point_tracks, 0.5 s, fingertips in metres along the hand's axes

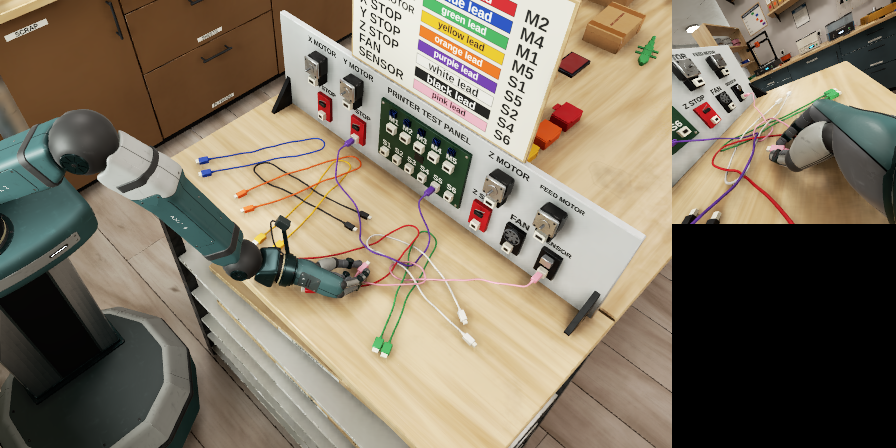R 49 90 1198, 75 -18 64, 59 63 -51, 1, tips 16 35 124, 16 57 125, 6 44 65. Base. Camera 1009, -1 -62 -78
0: (313.2, 283.0, 1.121)
1: (356.4, 264.6, 1.204)
2: (362.7, 271.6, 1.193)
3 thumb: (0.016, 0.035, 0.124)
4 index: (0.016, 0.057, 0.125)
5 middle: (0.006, 0.044, 0.065)
base: (0.000, 0.000, 0.000)

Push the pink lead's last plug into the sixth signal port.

0: (341.4, 248.1, 1.091)
1: (381.7, 229.7, 1.176)
2: (388.7, 236.1, 1.166)
3 thumb: (0.015, 0.040, 0.123)
4 index: (0.016, 0.054, 0.124)
5 middle: (0.006, 0.044, 0.064)
